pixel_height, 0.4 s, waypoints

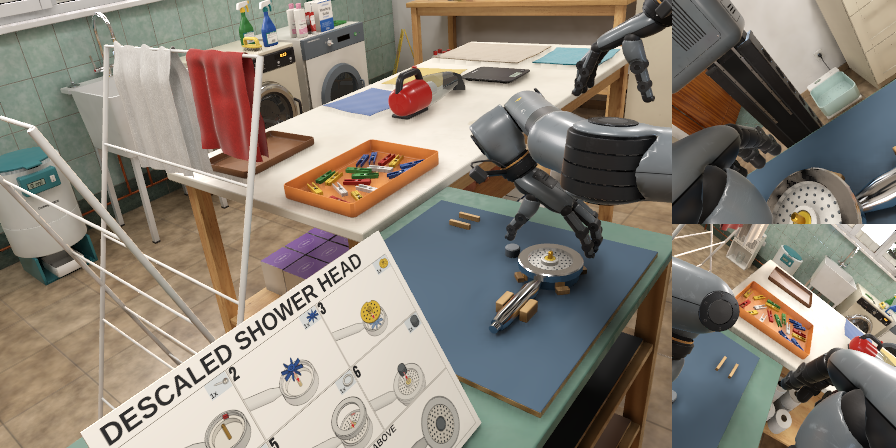R 445 319 1000, 0 100 0, -65 0 76, 96, tips 17 -13 122, 29 106 123, 6 107 125, -18 107 121. L 314 552 899, 2 100 0, -82 1 57, 96, tips 17 23 117, 30 -117 117, 6 -118 118, -19 -118 114. Base. Camera 633, -6 46 89, 99 13 0

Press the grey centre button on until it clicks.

R612090314 L549237091500500500500t500501500i500501500m500499501r500501501 B500500500
